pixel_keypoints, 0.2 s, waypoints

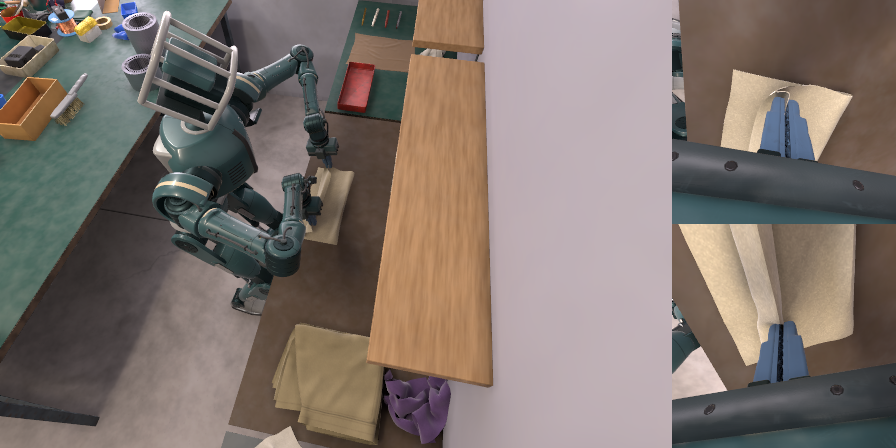R -83 -8 1303, 22 55 81, 96 3 -29, 2. L -28 -232 1440, 22 55 81, 96 1 -28, 2. Base. Camera 1929, 0 -53 -85

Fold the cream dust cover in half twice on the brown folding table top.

R479458467484490471493490468 L497369471508403471500404474 B500500500
